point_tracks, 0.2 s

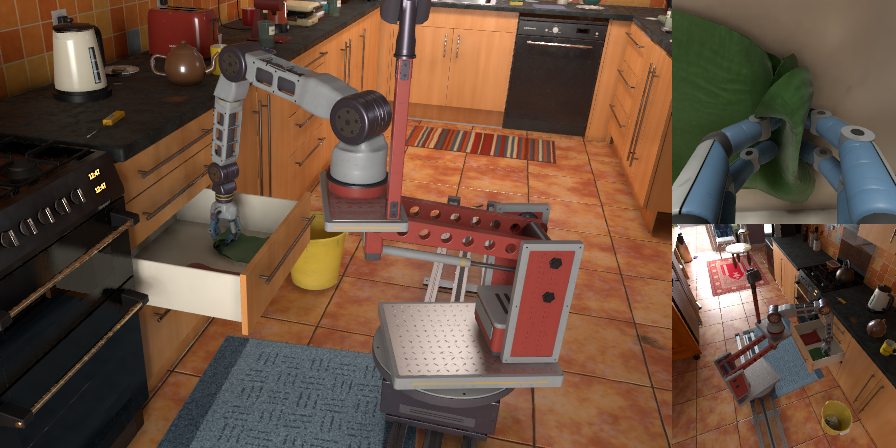R -376 54 2170, -5 90 44, -96 -16 21, 4, tips 18 -7 146, 18 14 147, -18 18 146, -18 -14 146. Base. Camera 1463, 3 -90 -44
0: (223.8, 207.0, 2.117)
1: (228.0, 239.6, 2.167)
2: (221.4, 238.4, 2.173)
3: (0.018, -0.007, 0.146)
4: (0.018, 0.014, 0.147)
5: (-0.018, 0.018, 0.146)
6: (-0.018, -0.014, 0.146)
base: (0.000, 0.000, 0.000)

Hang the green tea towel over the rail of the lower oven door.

0: (223.8, 207.4, 2.118)
1: (227.5, 239.8, 2.169)
2: (222.0, 238.8, 2.173)
3: (0.018, 0.022, 0.127)
4: (0.018, -0.027, 0.119)
5: (-0.018, -0.022, 0.123)
6: (-0.018, 0.025, 0.121)
